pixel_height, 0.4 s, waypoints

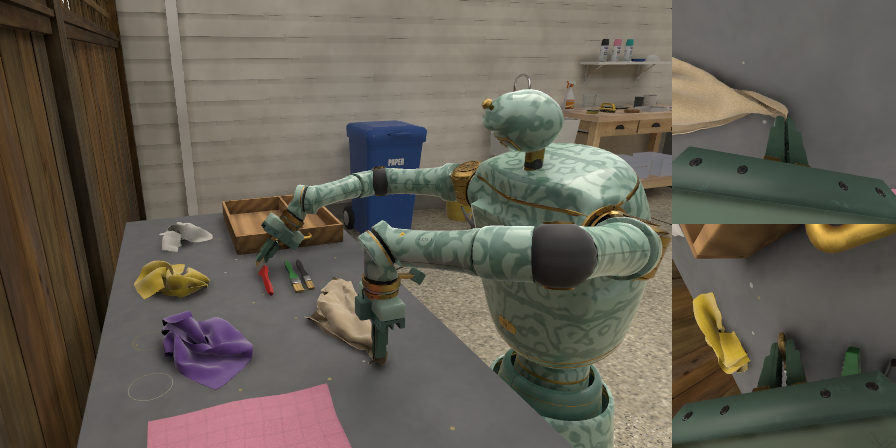R -208 534 1224, -61 77 -21, 72 64 26, 7. L 80 522 767, 0 100 0, 32 0 -95, 2. Base. Camera 563, 0 33 94, 100 0 0

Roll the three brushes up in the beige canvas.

R262258027500501500515 L378348041500500500501 B500500500
